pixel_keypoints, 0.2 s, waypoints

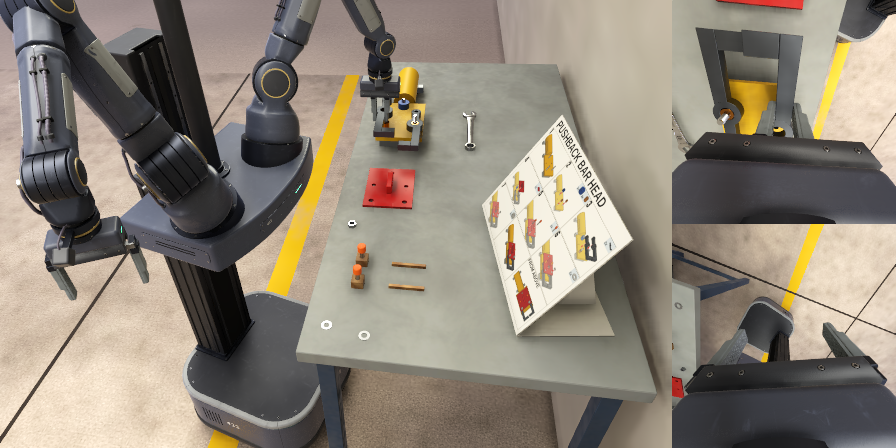R -390 101 899, 7 76 65, -96 22 -16, 110. L 133 -321 1568, 7 76 65, -98 -7 18, 23. Base. Camera 1712, -7 -76 -65

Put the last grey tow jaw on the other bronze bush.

R247509500 L543286502540341501546342503 B500500500
